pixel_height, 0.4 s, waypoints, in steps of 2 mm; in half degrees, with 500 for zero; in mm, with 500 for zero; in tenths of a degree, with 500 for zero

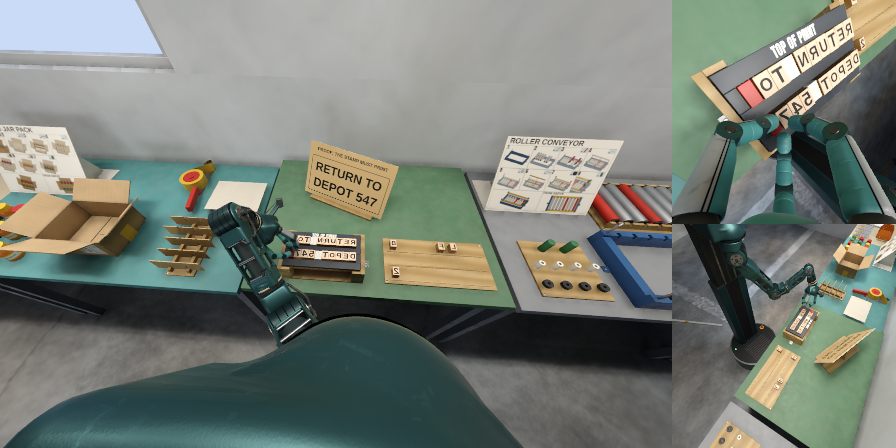R -143 610 354, 52 85 -4, 38 -27 -88, 14, tips 0 -16 153, 13 7 152, -13 8 153. Base. Camera 1554, 0 81 59, 100 0 0

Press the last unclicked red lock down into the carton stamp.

R291239472500500500499t500501500i501500500m500500500 B500500500
